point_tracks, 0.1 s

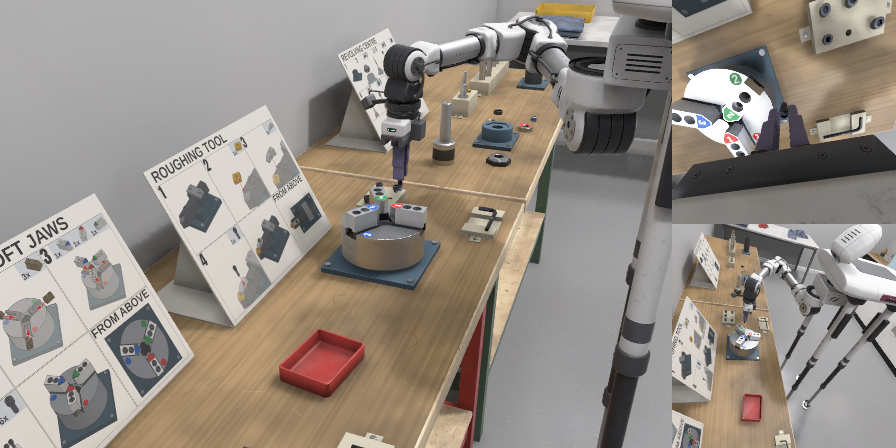R 132 -107 1459, 0 90 44, 44 -39 81, 13. Base. Camera 688, -1 -90 -43
0: (401.7, 114.4, 1.406)
1: (396.3, 173.6, 1.445)
2: (402.3, 168.1, 1.472)
base: (0.000, 0.000, 0.000)

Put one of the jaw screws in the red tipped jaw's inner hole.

0: (405.8, 112.3, 1.348)
1: (401.6, 173.0, 1.391)
2: (405.0, 169.7, 1.407)
